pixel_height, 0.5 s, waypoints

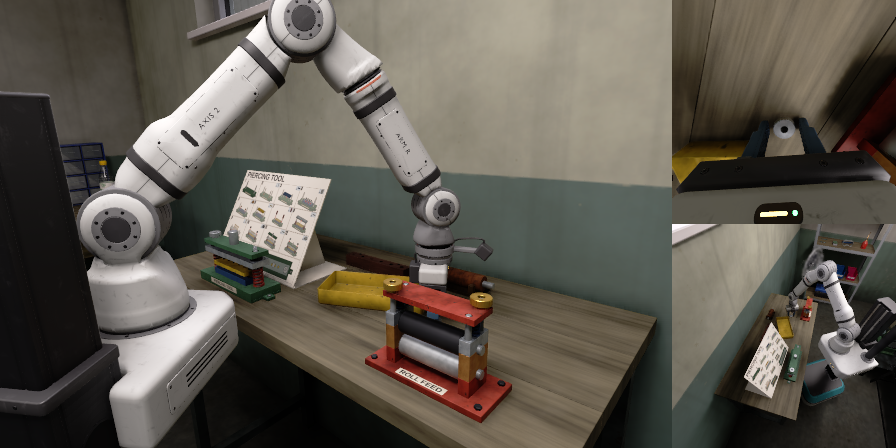R 169 387 729, 0 100 0, -28 0 -96, 42. Base. Camera 402, -1 25 97, 100 5 0

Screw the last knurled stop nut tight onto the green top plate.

R433318015500500500458 B500500500
